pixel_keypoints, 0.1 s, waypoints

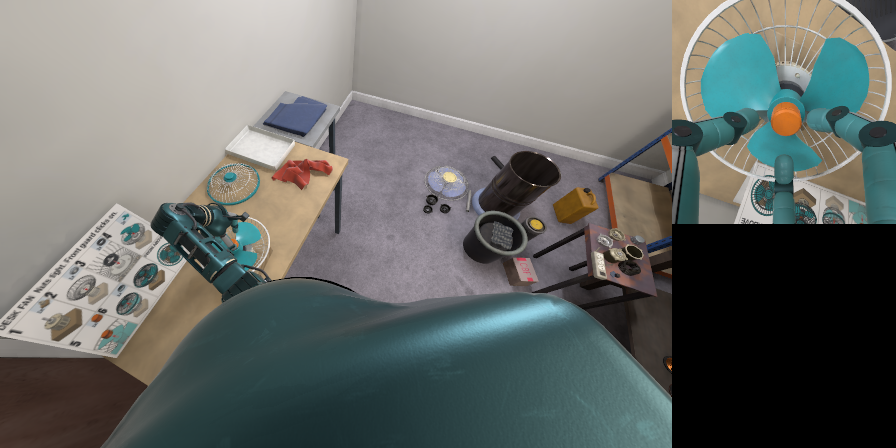R -353 47 788, 0 49 87, -39 80 -45, 48, tips 0 -33 152, 27 16 152, -28 16 152. Base. Camera 919, 0 -49 -87

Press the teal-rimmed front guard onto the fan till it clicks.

R376485504398495511387531496t500490500i510506500m490505500 B500500500
